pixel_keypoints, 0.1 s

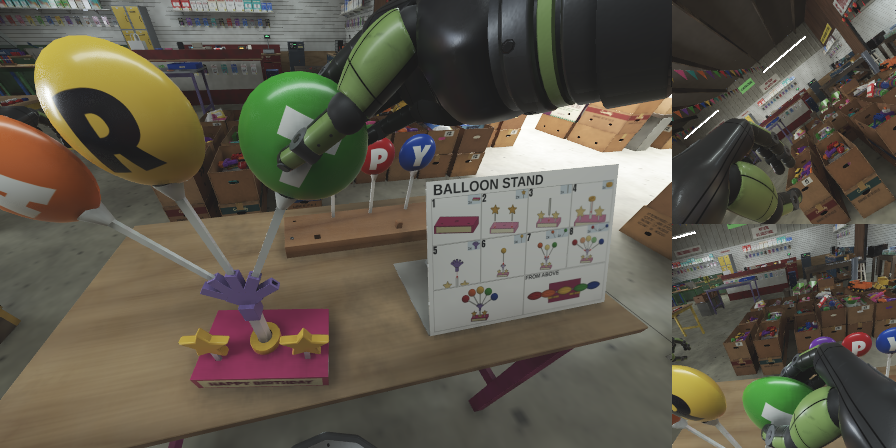R -27 -72 183, -76 39 52, 8 -74 67, 40, tips 15 16 125, 21 71 126, 4 71 126, -13 71 122, -28 67 109. L -542 -148 466, -9 19 98, 10 98 -18, 22, tips 16 -28 125, 24 -65 126, 6 -66 125, -10 -40 66, -21 -39 60. Base. Camera 462, 0 -78 -63

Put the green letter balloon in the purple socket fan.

R614179524458394548469353490t500512498i500495499m500497499r500497499l500500500 L153331500233404500235376500t500500500i500500500m500500500r500500500l500500500 B500500500
